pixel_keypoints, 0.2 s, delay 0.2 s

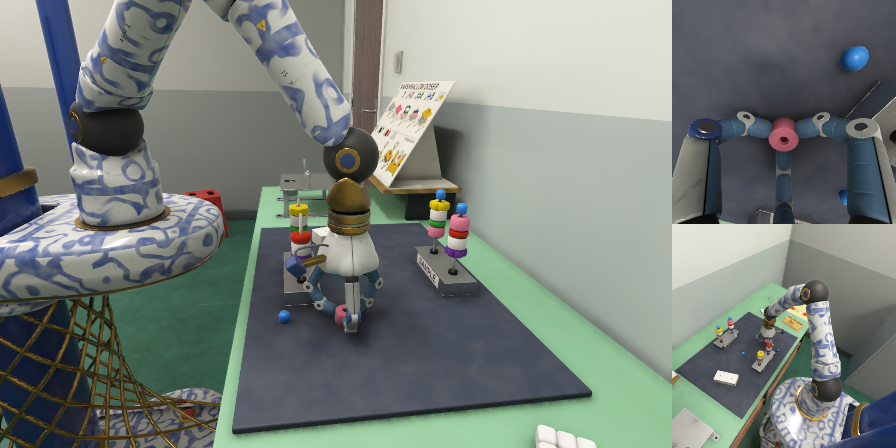R 15 146 574, -2 94 35, -13 -34 93, 27, tips 0 -22 131, 19 10 131, -18 10 131. Base. Camera 353, 2 -94 -35

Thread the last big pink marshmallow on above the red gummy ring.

R511507483510624497507608472t500504499i494497498m506497498 B500500500
